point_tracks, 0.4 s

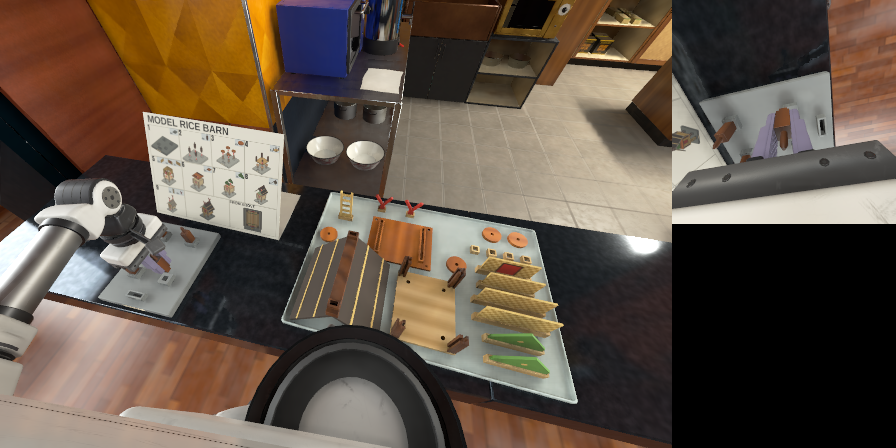R -411 95 616, 0 61 79, -22 77 -60, 17. Base. Head 8 52. Camera 649, 0 -61 -79
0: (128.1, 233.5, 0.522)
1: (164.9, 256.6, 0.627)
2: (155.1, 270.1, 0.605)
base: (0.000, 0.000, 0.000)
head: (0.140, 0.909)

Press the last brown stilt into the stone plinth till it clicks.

0: (125.1, 242.9, 0.545)
1: (158.6, 266.5, 0.646)
2: (153.4, 273.7, 0.634)
